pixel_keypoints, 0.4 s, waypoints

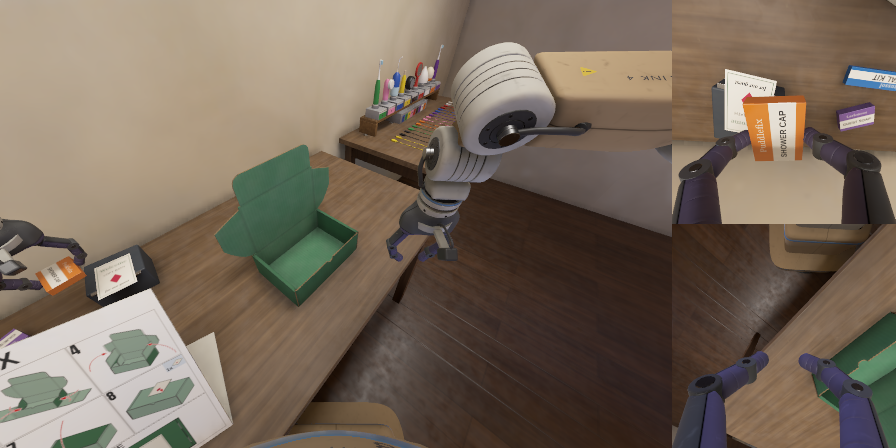R 154 65 459, 0 64 77, -100 0 0, 31, tips 0 -24 146, 0 23 147. L -574 102 454, -18 61 77, -54 59 -60, 49, tips 0 26 146, 0 -40 146. Base. Head 0 44. Camera 558, 0 -72 -70

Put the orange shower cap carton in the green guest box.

R592488499587546500559546500t500500500i500500500 L225490385258568418292539402t500491498i500514499 B500500500
